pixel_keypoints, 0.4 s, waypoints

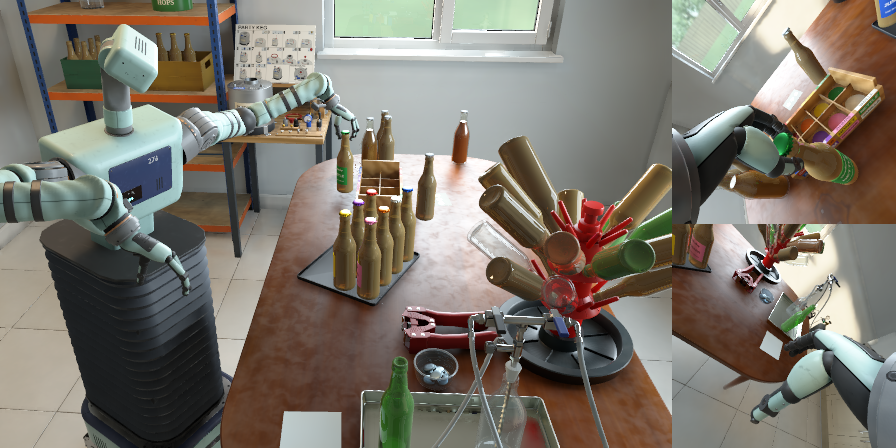R -330 114 1064, 1 87 49, 97 12 -22, 81, tips 13 -10 103, 18 89 104, 3 90 105. L 35 -307 1957, 0 87 49, -99 -8 14, 28, tips 13 -19 105, 20 -59 105, 5 -59 106. Base. Camera 899, 0 -87 -49

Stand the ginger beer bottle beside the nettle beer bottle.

R317507500304582500351593500 L509316499499365499518366498t500509500i500490500m500490500 B500499500
